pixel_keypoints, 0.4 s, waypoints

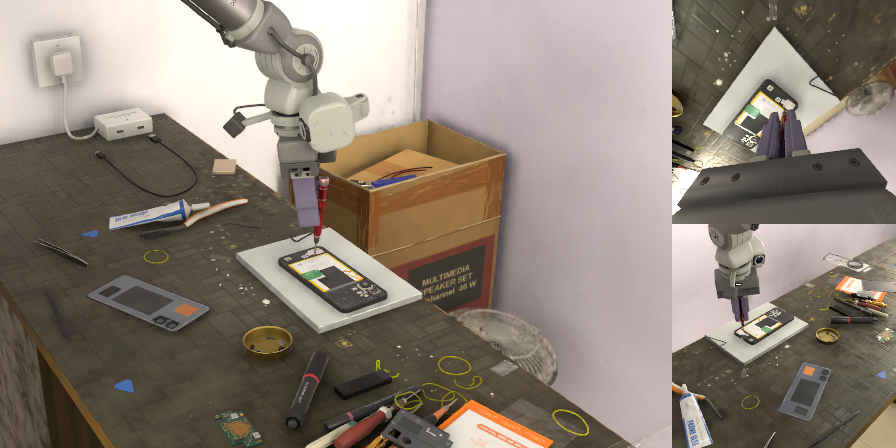R -36 -13 1345, 11 91 40, 6 -41 91, 10. Camera 667, 1 -89 -45

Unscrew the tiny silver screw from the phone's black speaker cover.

R468372485480494500471485490
